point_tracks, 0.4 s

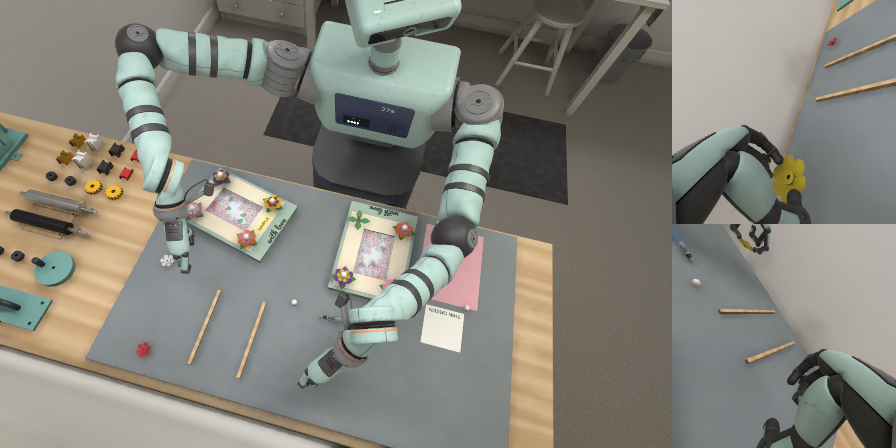R -325 73 889, -3 47 88, 7 88 -46, 29, tips 13 11 90, 13 68 91, 6 36 63. L -29 293 784, -4 47 88, 78 -54 32, 21, tips 14 -16 91, 14 -62 92, 5 -37 56. Base. Camera 911, 4 -47 -88
0: (172.4, 231.4, 0.783)
1: (191.2, 245.5, 0.900)
2: (189.0, 265.4, 0.877)
3: (0.013, 0.011, 0.090)
4: (0.013, 0.068, 0.091)
5: (0.006, 0.036, 0.063)
10: (320.9, 361.4, 0.678)
11: (328.6, 364.4, 0.790)
12: (312.2, 377.9, 0.777)
13: (0.014, -0.016, 0.091)
14: (0.014, -0.062, 0.092)
15: (0.005, -0.037, 0.056)
base: (0.000, 0.000, 0.000)

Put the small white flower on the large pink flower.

0: (141.2, 232.5, 0.821)
1: (164.0, 246.0, 0.938)
2: (158.5, 265.2, 0.915)
10: (320.8, 361.3, 0.678)
11: (325.7, 366.7, 0.788)
12: (315.1, 375.4, 0.779)
13: (0.013, -0.019, 0.090)
14: (0.014, -0.057, 0.091)
15: (0.005, -0.037, 0.055)
